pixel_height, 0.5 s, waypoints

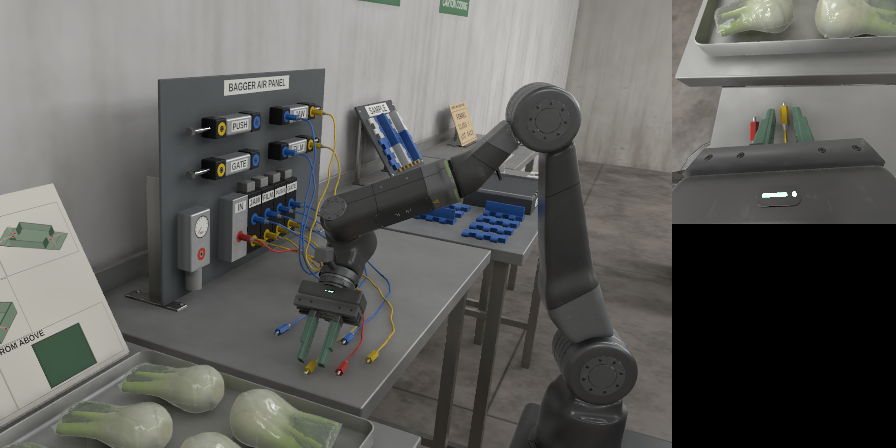R -4 516 954, -25 71 -66, -94 0 35, 24. Base. Camera 538, 2 29 96, 100 -6 0

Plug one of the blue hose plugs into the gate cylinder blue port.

R312359017500500500476 B500500500
